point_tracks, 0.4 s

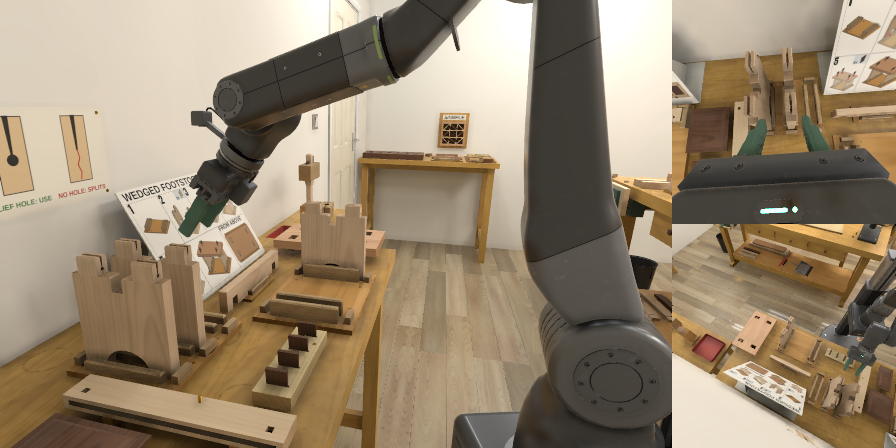R -227 -2 669, -58 74 34, 23 -25 94, 50. Base. Camera 441, 1 -96 -27
0: (233.4, 164.7, 0.628)
1: (184.7, 227.7, 0.636)
2: (208.2, 217.0, 0.702)
base: (0.000, 0.000, 0.000)

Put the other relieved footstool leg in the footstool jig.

0: (194.4, 182.0, 0.576)
1: (142.5, 250.1, 0.586)
2: (172.5, 236.1, 0.652)
